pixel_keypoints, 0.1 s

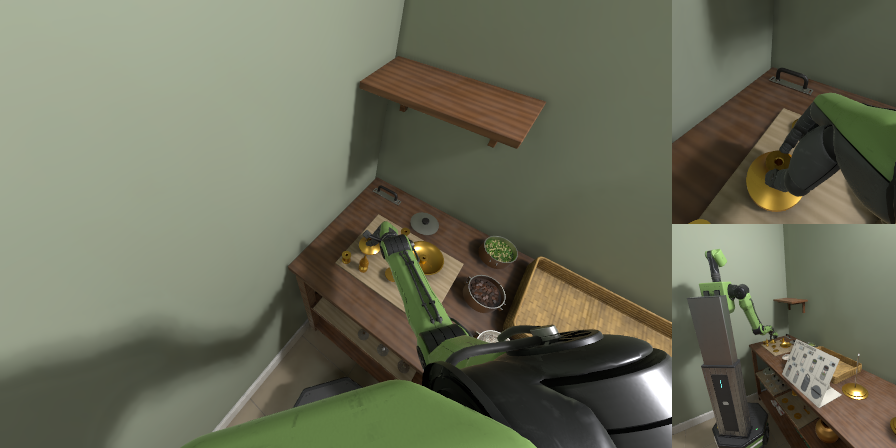R 127 53 919, -38 36 85, 49 -70 51, 14, tips 18 25 125, 15 65 125, 6 45 63, -10 43 56. Base. Head -14 54. Camera 845, 0 -59 -81

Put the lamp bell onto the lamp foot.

R554502495534523499536517492t502532488i506472488m500500500r500500500 B500500500
